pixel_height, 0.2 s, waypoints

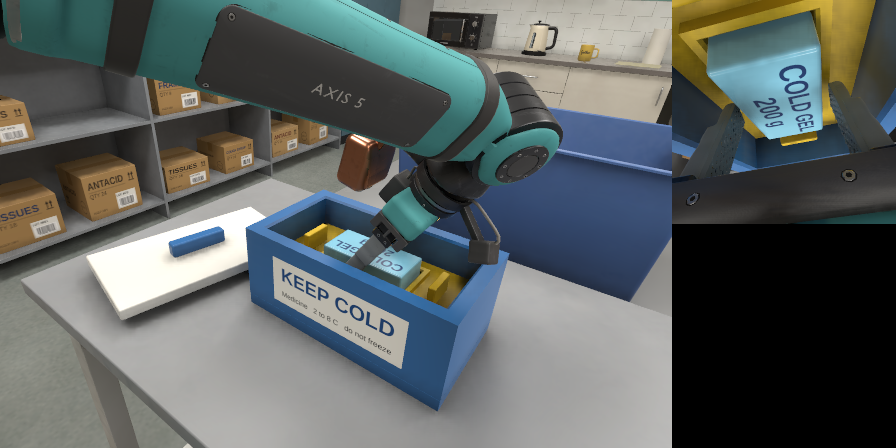R 61 287 456, -45 83 33, -60 -1 -80, 70. Camera 399, 2 48 88, 100 -4 0

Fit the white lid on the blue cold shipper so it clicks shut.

R371219157500500500500
